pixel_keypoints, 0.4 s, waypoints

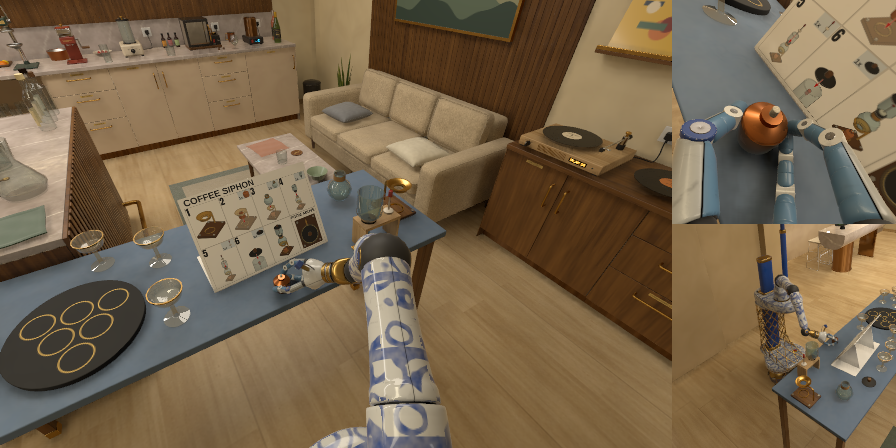R -158 163 1024, -87 14 48, 31 -59 74, 35, tips 0 -54 150, 8 7 147, -8 8 147. Base. Camera 1621, 0 -78 -62

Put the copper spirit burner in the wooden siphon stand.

R492550446453568442458553435t500511500i498493498m502493498
